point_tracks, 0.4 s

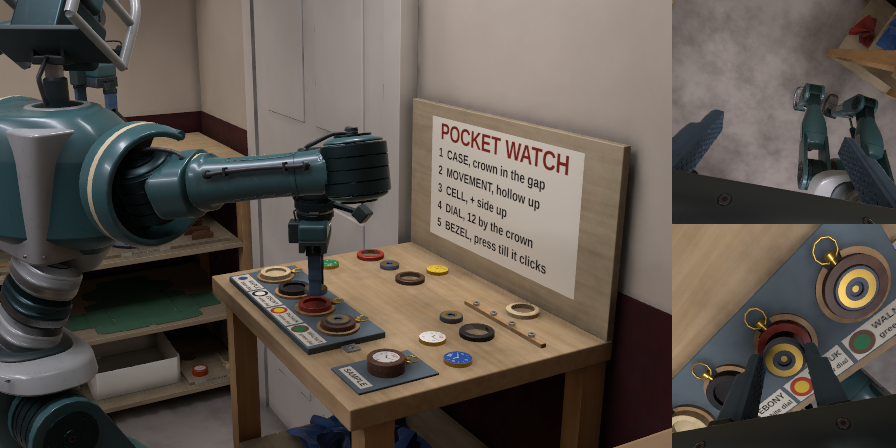R -34 103 1414, 1 96 29, -7 29 -96, 38. L -495 -214 1692, 1 96 29, 70 20 -69, 110. Base. Camera 564, -1 -96 -29
0: (314.2, 216.0, 1.379)
1: (316.9, 276.6, 1.442)
2: (313.9, 288.6, 1.386)
10: (91.0, 61.2, 1.657)
11: (112.6, 123.4, 1.647)
12: (81.5, 116.5, 1.736)
base: (0.000, 0.000, 0.000)

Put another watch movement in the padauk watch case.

0: (312.8, 226.4, 1.384)
1: (315.2, 287.4, 1.442)
2: (312.7, 297.6, 1.396)
10: (91.1, 61.2, 1.657)
11: (112.6, 123.4, 1.647)
12: (81.6, 116.5, 1.736)
